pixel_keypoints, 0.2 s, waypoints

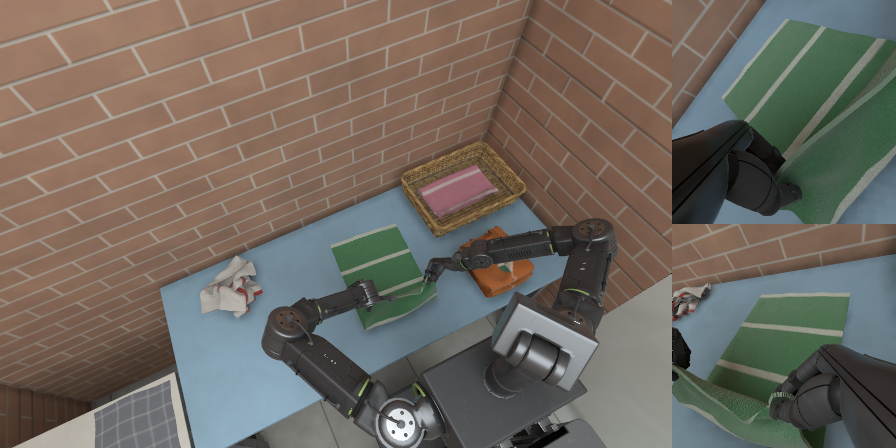R 304 190 1284, -53 83 19, -41 -44 80, 0, tips 11 35 105, 18 42 105, 4 44 107, -11 39 103, -23 40 92. L 107 274 1277, 13 77 62, 14 60 -78, 0, tips 12 -29 105, 18 -39 105, 6 -42 107, -10 -38 102, -24 -40 92. Base. Camera 1328, -7 -52 -85

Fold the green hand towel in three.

R603529525586575526583571526t505529485i497483491m500490495r500500500l499501500 L525575526529616521527610521t504472487i498513493m498511494r500500500l500499500 B500500500
